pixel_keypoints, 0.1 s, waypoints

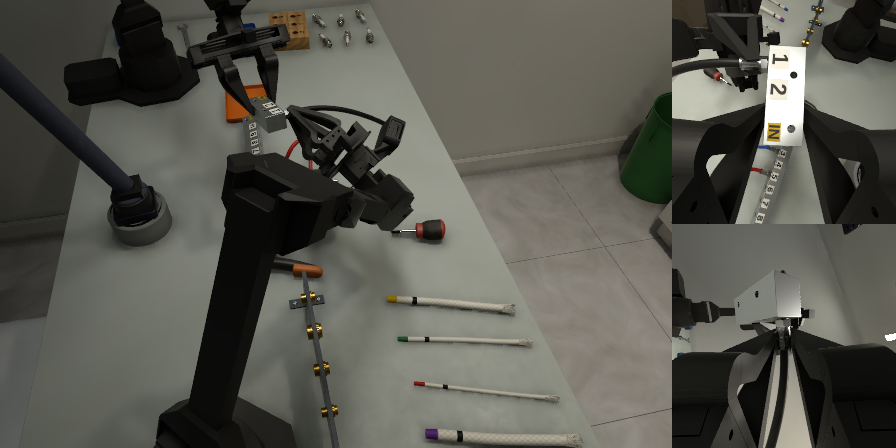R -59 -162 708, -71 -71 -2, 28 -25 -93, 10. L -113 -178 728, 33 93 14, -87 36 -33, 30. Camera 672, 0 -65 -76

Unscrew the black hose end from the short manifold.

R513417502453341514460317483 L396205500410329502437317499
